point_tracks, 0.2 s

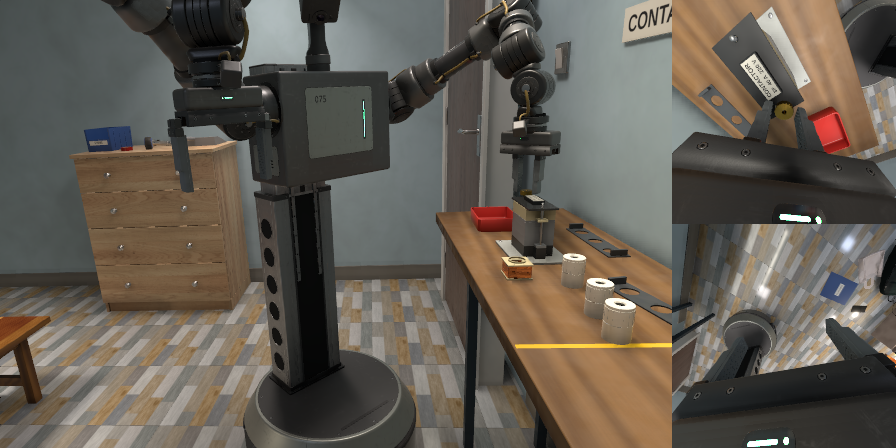R -152 -67 635, 5 96 27, -78 21 -60, 110. L 418 -81 982, 5 96 27, -64 -17 75, 32. Base. Camera 1160, -5 -96 -27
0: (216.9, 87.2, 0.603)
1: (267.1, 169.3, 0.674)
2: (182.5, 182.6, 0.597)
10: (529.4, 130.4, 0.950)
11: (514.7, 184.8, 1.002)
12: (537.6, 187.4, 0.963)
base: (0.000, 0.000, 0.000)

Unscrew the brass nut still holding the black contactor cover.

0: (216.9, 87.0, 0.603)
1: (267.0, 169.2, 0.674)
2: (182.4, 182.5, 0.597)
10: (529.4, 130.5, 0.950)
11: (519.1, 184.2, 1.007)
12: (533.3, 188.4, 0.958)
